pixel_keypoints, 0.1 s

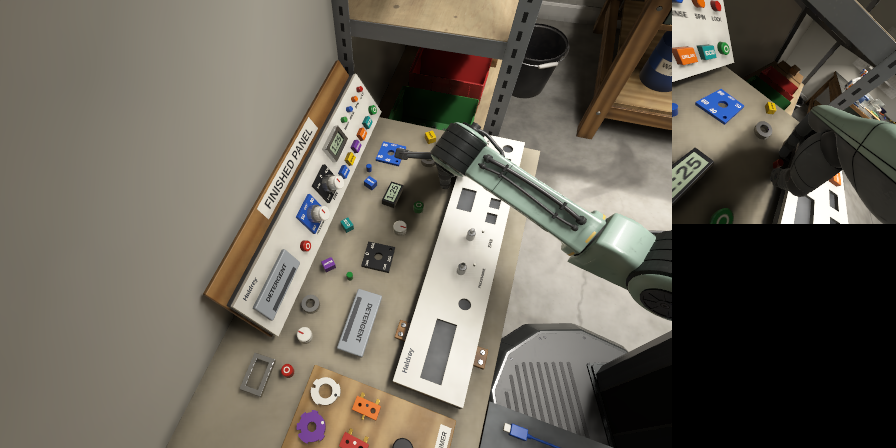R 248 -109 934, 10 51 86, 37 -82 44, 11, tips 19 35 148, 21 77 150, 8 53 90, -13 48 80. Camera 1646, -10 -51 -85

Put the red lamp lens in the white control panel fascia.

R618372503609433505611420501t500504500i500498500m500500500r500500500
